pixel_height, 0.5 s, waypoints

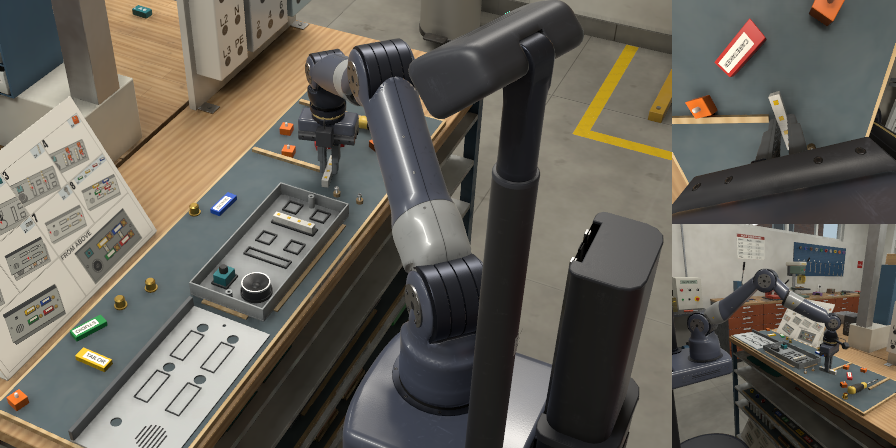R -32 1259 1686, 0 100 0, 98 0 -21, 13. Base. Camera 1293, -1 64 77, 100 2 0

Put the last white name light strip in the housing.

R315163080500466499487 B500500500
